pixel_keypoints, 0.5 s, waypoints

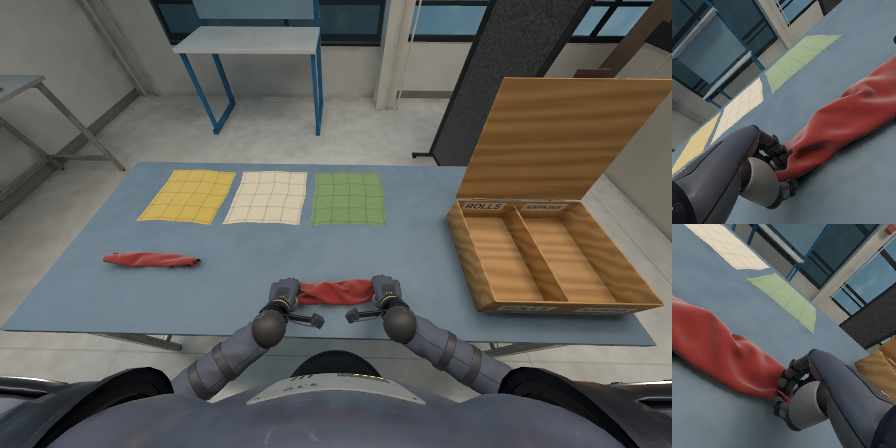R 124 223 700, 0 51 86, 1 -86 51, 14, tips 16 35 122, 21 63 124, 4 67 125, -12 64 122, -28 66 109. L -126 230 694, 0 51 86, -1 86 -51, 23, tips 16 -28 124, 21 -66 125, 4 -66 125, -12 -64 122, -27 -66 109. Base. Head 0 54. Camera 715, 0 -58 -81

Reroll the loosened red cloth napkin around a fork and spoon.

R545587503539609506538597499t500505499i500495500m500495500r500495500l500495500 L452593503458615509459601497t500490497i500506499m500504499r500503500l500503500 B500500500 E500500
